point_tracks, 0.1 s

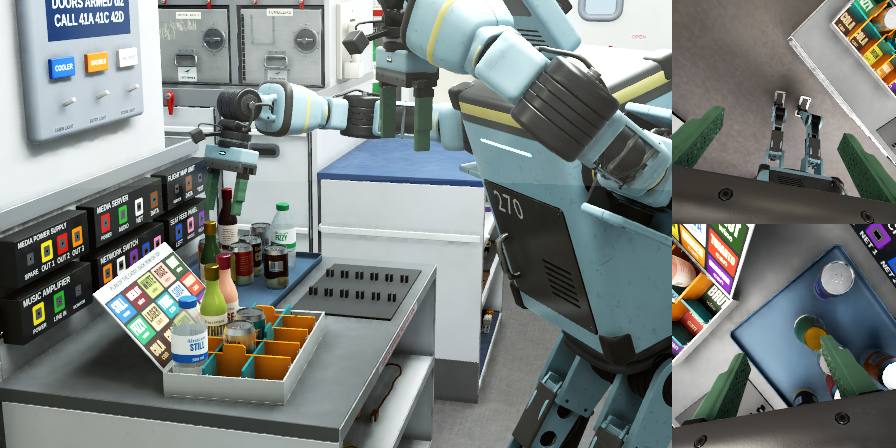R -228 -35 1890, -16 99 4, -75 -15 64, 68. L 96 -124 1319, 0 97 25, -33 -23 92, 110. Base. Camera 639, 0 -97 -25
0: (231.4, 147.0, 1.885)
1: (236.8, 208.9, 1.861)
2: (207.3, 202.7, 1.918)
10: (404.8, 48.2, 1.290)
11: (385.9, 128.2, 1.379)
12: (422.4, 141.8, 1.260)
base: (0.000, 0.000, 0.000)

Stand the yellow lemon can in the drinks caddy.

0: (229.8, 148.7, 1.936)
1: (235.3, 209.0, 1.913)
2: (206.3, 203.0, 1.969)
10: (404.9, 48.3, 1.289)
11: (386.0, 128.3, 1.378)
12: (422.4, 142.0, 1.259)
